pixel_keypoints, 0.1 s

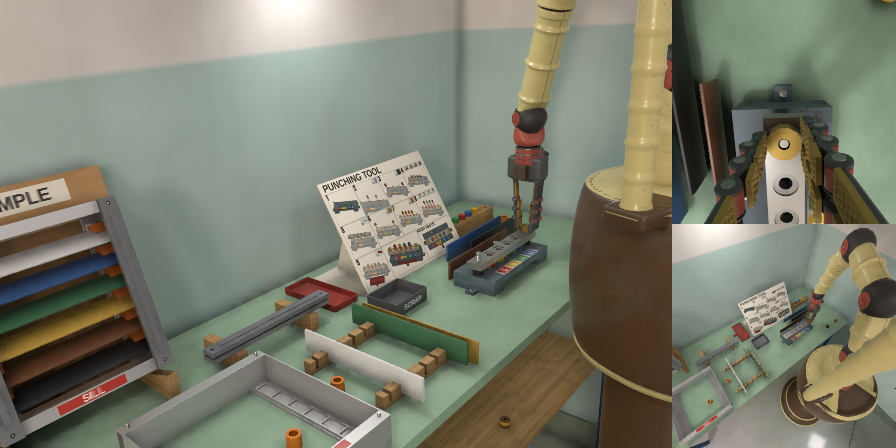R 505 -6 1621, 6 95 32, 74 17 -65, 30. Base. Camera 1483, -7 -94 -33

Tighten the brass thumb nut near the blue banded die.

R689430500684494496689497504 B500500500
